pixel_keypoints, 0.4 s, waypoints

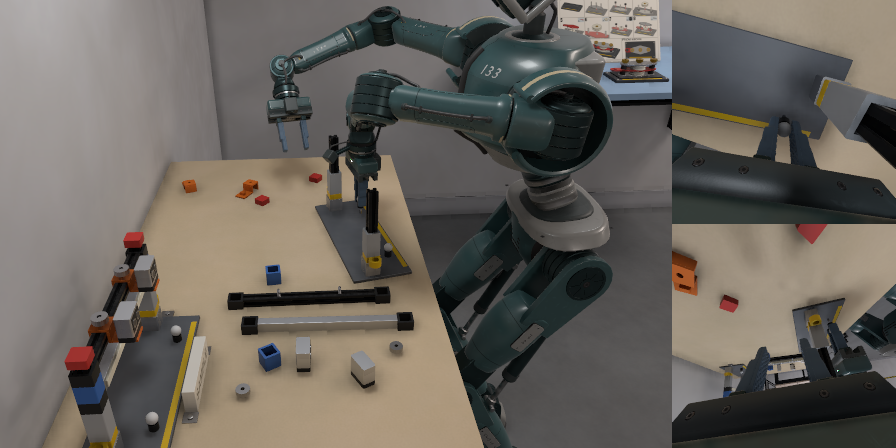R -103 -200 1513, 18 97 -16, 96 -14 23, 44. L 61 -61 1456, 1 86 50, -27 -48 83, 17. Base. Camera 734, -1 -86 -51

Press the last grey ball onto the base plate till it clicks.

R451316500 L524399503522464498525469508
